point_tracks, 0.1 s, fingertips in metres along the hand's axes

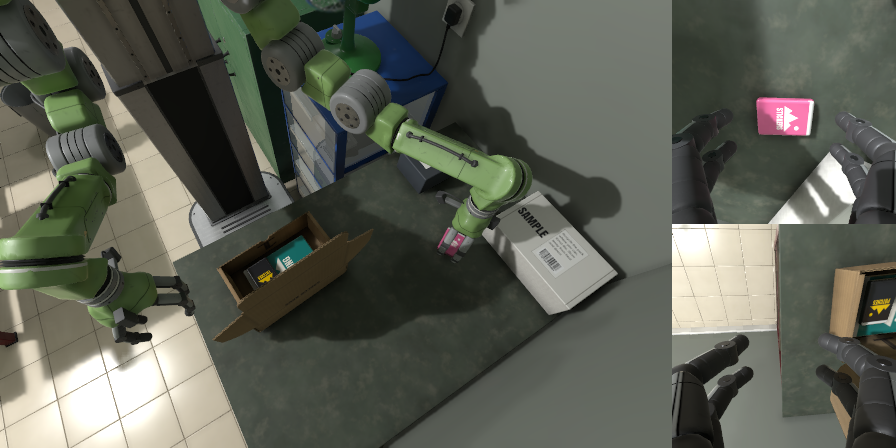R -321 170 618, 13 50 85, 85 -50 17, 67, tips 19 -41 147, 18 41 146, -18 41 147, -18 -41 147. L 300 31 818, 1 44 90, 54 -76 37, 99, tips 18 57 146, 18 -58 147, -18 -58 147, -18 58 147. Base. Camera 799, 2 -42 -91
0: (118.8, 293.7, 0.515)
1: (141.2, 327.2, 0.611)
2: (184.7, 301.6, 0.625)
3 thumb: (0.019, -0.041, 0.147)
4 index: (0.018, 0.041, 0.146)
5 middle: (-0.018, 0.041, 0.147)
6 ring: (-0.018, -0.041, 0.147)
10: (474.1, 212.7, 0.710)
11: (466.1, 217.5, 0.840)
12: (446.5, 254.7, 0.796)
13 thumb: (0.018, 0.057, 0.146)
14 index: (0.018, -0.058, 0.147)
15 middle: (-0.018, -0.058, 0.147)
16 ring: (-0.018, 0.058, 0.147)
base: (0.000, 0.000, 0.000)

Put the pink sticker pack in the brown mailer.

0: (118.7, 293.8, 0.515)
1: (141.0, 327.3, 0.611)
2: (184.7, 301.5, 0.625)
4 index: (0.018, 0.042, 0.146)
5 middle: (-0.018, 0.042, 0.147)
6 ring: (-0.018, -0.042, 0.147)
10: (470.0, 217.0, 0.731)
11: (463.1, 221.0, 0.860)
12: (443.6, 257.8, 0.816)
13 thumb: (0.018, 0.058, 0.146)
14 index: (0.018, -0.059, 0.146)
